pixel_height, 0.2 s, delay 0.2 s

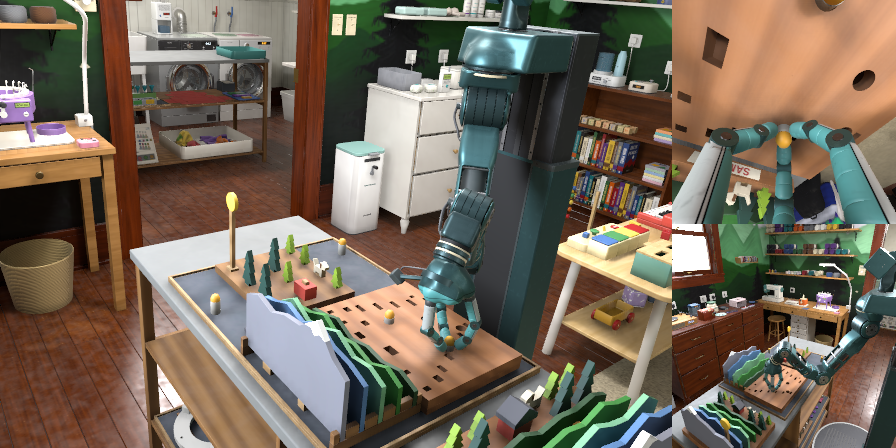R 245 588 885, 17 98 -7, 80 -9 59, 18, tips 0 -17 151, 14 8 152, -15 9 152. Base. Camera 645, 3 39 92, 100 -6 0

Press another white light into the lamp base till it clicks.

R448340056500500500507t500497500i504503499m496502500 B500500500
